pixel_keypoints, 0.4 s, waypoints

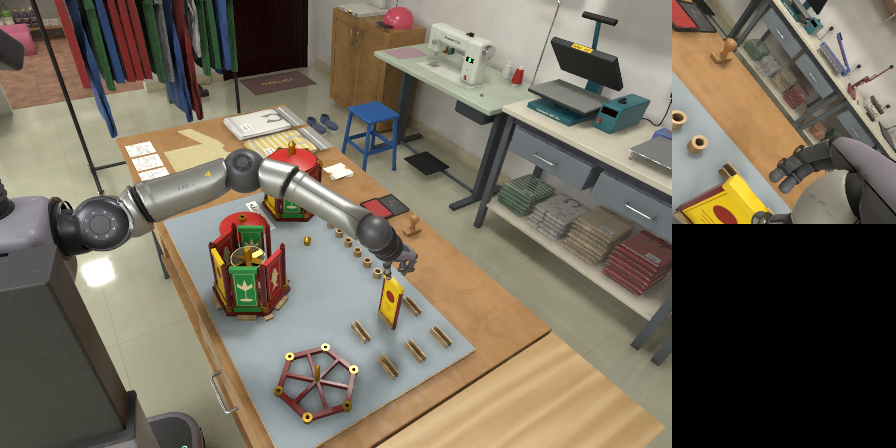R 143 117 1039, -5 77 63, 84 -30 44, 27, tips 13 19 104, 20 59 105, 5 59 105, -8 34 55. Base. Camera 931, 5 -77 -63

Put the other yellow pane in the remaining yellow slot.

R565520506550580506565570506t500500500i500500500m500500500r500501500 B501500500
